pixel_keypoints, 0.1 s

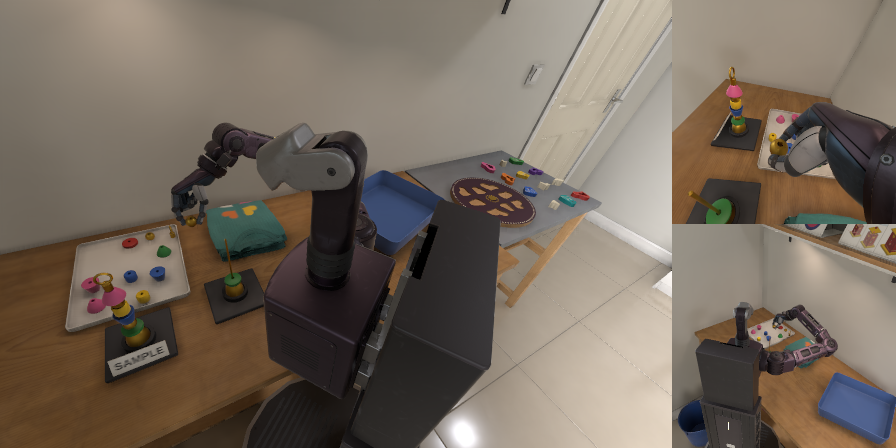R -325 -9 672, 2 98 19, -97 6 -23, 11, tips 13 23 104, 13 55 105, 6 38 53, -8 35 49, -18 34 44. Base. Camera 656, 10 -77 -63

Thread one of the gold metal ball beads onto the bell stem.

R360410485375491488366493488t500508498i501492498m500500500r500500500l500500500 B500500500
